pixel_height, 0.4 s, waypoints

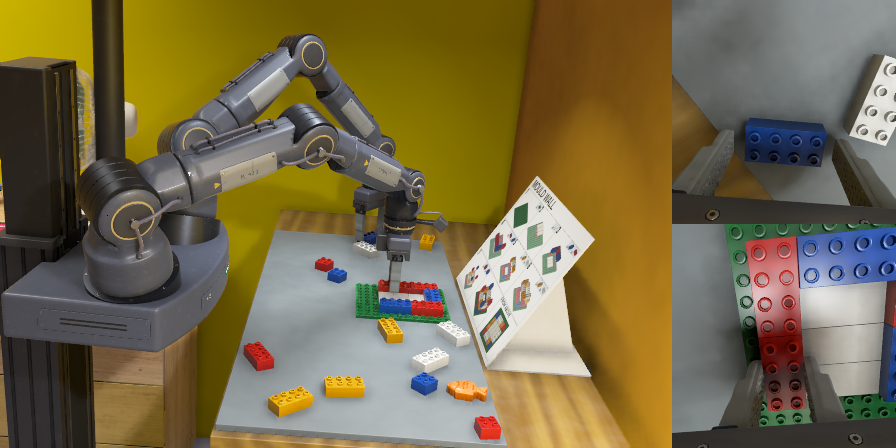R 168 627 1499, 0 100 0, -2 0 -100, 31. L 131 626 1824, 0 100 0, -63 0 -78, 80. Base. Camera 666, 2 32 95, 100 -7 0

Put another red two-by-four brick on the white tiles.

R393282040500500500515 L369234033500500500470 B500500500
